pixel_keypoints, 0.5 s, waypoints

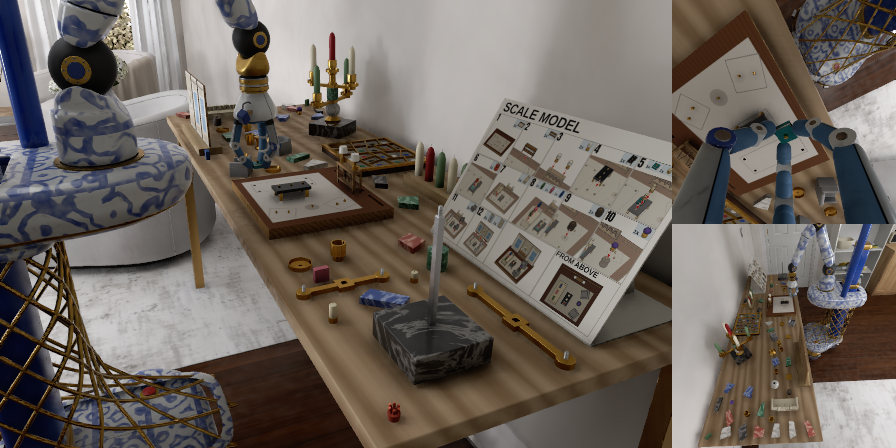R -167 -137 1180, 0 92 40, -80 -24 56, 23, tips 0 -20 146, 17 9 146, -16 9 147. Base. Camera 1231, 0 -92 -40

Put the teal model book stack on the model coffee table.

R419322501426406504417403497t500503499i497498499m503498498 B503489500
